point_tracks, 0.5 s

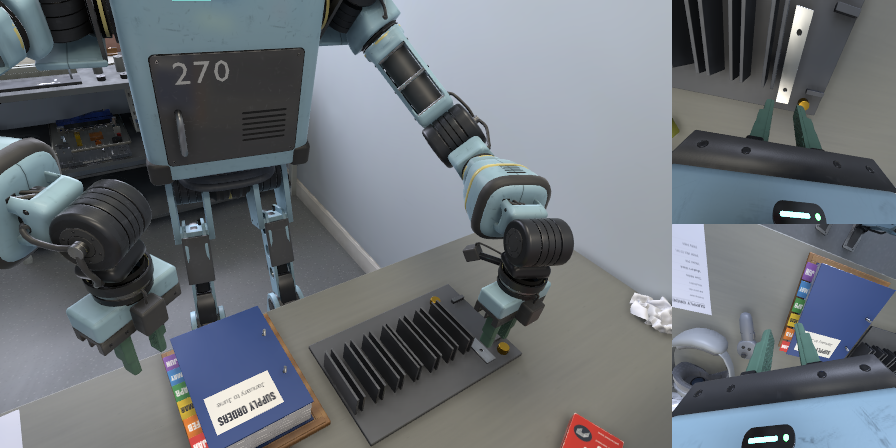R -247 166 548, -7 80 60, 48 -50 72, 30. L 275 191 732, -6 79 61, 86 -27 44, 28. Base. Camera 1385, 7 -79 -61
0: (122.9, 285.7, 0.477)
1: (127.8, 366.0, 0.530)
2: (159.3, 338.1, 0.566)
10: (516.4, 284.6, 0.659)
11: (503.7, 328.2, 0.743)
12: (484.2, 339.0, 0.721)
base: (0.000, 0.000, 0.000)

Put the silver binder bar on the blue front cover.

0: (123.1, 285.6, 0.476)
1: (128.1, 365.8, 0.530)
2: (159.5, 337.9, 0.566)
10: (511.8, 296.4, 0.673)
11: (499.9, 337.9, 0.757)
12: (480.7, 348.7, 0.736)
